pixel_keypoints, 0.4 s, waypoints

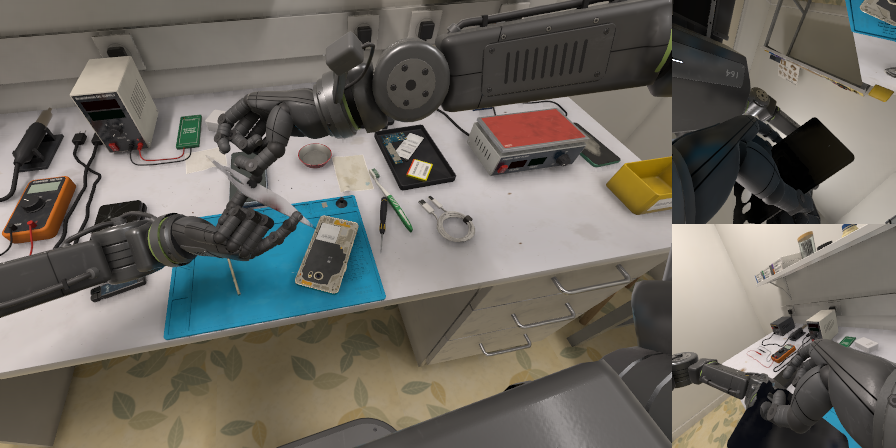R -115 -67 347, -66 75 3, -66 -60 45, 9, tips 14 24 90, 15 55 91, 5 37 62, -9 34 55, -18 33 50. L -75 -29 388, 69 -72 3, -65 -61 45, 49, tips 13 3 104, 13 -80 105, 5 -37 55, -9 -35 49, -18 -34 44. Base. Head -17 52. Camera 497, 0 -61 -79

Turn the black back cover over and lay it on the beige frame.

R457291506394432501378408507t500500500i500500500m500500500r500500500l500500499 L367570499426444490451481508t500491501i500509501m500500500r500501500l500500500 B500500500 E499500
